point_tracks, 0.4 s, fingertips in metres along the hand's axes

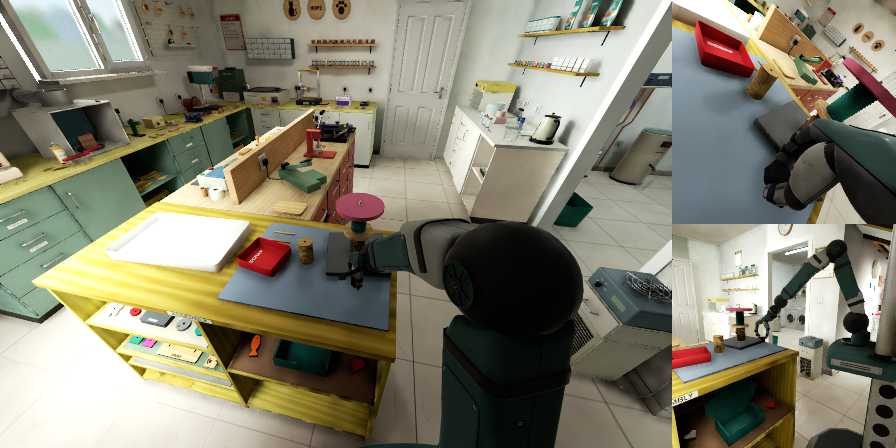R 63 178 778, -1 81 59, -18 -58 80, 32, tips 15 21 124, 21 67 125, 4 68 125. Base. Head 0 36. Camera 1537, 0 -81 -59
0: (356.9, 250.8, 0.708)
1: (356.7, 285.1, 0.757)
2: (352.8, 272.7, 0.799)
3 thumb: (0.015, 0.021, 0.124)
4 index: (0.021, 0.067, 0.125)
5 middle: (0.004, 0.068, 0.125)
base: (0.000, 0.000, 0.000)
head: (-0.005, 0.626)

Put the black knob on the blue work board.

0: (356.0, 262.3, 0.729)
1: (355.3, 293.1, 0.784)
2: (352.6, 284.1, 0.814)
3 thumb: (0.016, 0.035, 0.121)
4 index: (0.020, 0.058, 0.123)
5 middle: (0.005, 0.062, 0.124)
